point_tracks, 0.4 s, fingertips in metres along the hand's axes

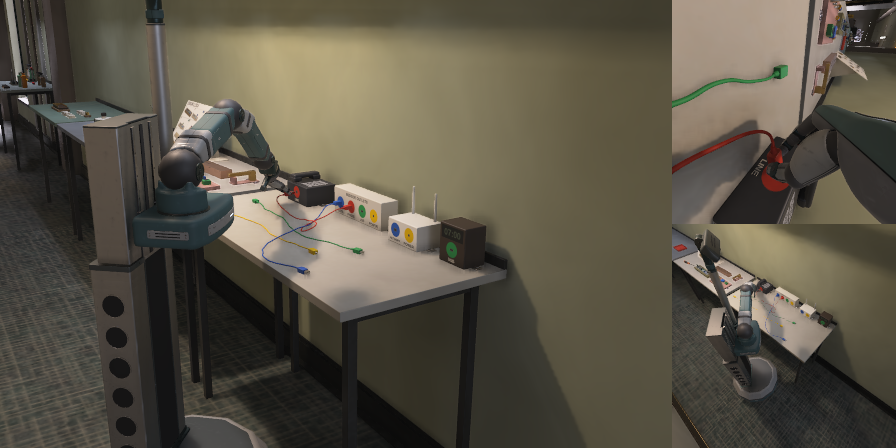R -188 -123 2595, 67 51 53, -56 -13 82, 5, tips 16 33 124, 15 62 125, 7 45 63. Base. Camera 683, 0 -96 -29
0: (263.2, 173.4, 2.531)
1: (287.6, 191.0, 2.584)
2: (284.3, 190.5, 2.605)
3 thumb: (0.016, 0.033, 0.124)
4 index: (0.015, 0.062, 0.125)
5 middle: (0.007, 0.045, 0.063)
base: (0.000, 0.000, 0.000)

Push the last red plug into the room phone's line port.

0: (265.9, 170.8, 2.540)
1: (289.1, 190.1, 2.592)
2: (286.6, 189.7, 2.608)
3 thumb: (0.018, 0.040, 0.122)
4 index: (0.017, 0.054, 0.123)
